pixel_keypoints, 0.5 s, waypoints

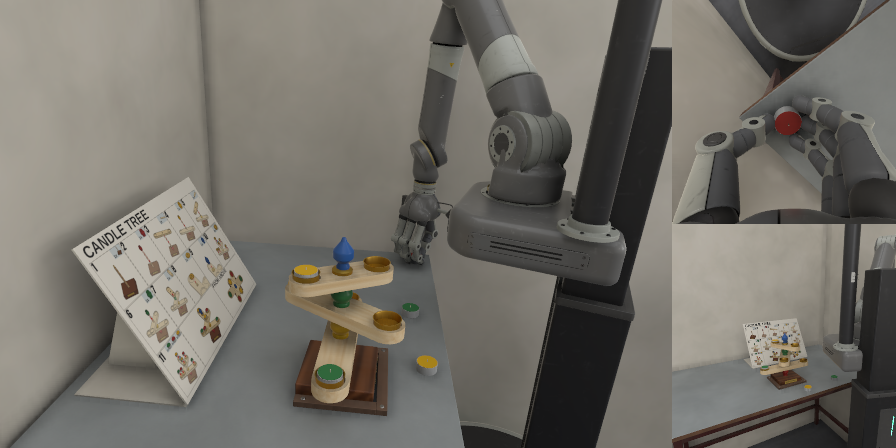R 223 80 1306, -6 95 32, -72 18 -67, 33, tips 0 -23 174, 30 19 175, 0 32 179, -30 19 176. Base. Camera 544, 3 -94 -34

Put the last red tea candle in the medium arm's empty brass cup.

R579451479579512476570517483t500496501i500505502m500492498r500505502
